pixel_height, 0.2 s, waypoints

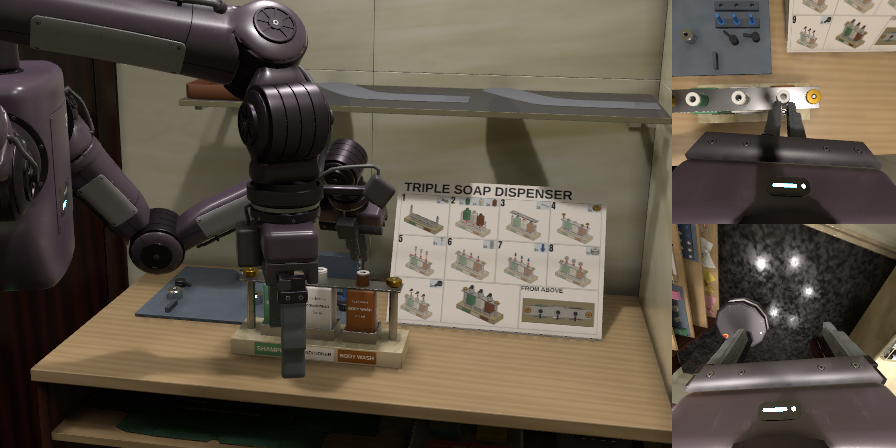R -46 354 837, 0 100 0, 16 0 -99, 110. L 45 515 1607, 15 87 47, 95 0 -30, 8. Base. Camera 721, 0 28 96, 100 -1 0

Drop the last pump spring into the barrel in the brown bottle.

R285336368500500500500 L361254196500500500499 B499499500
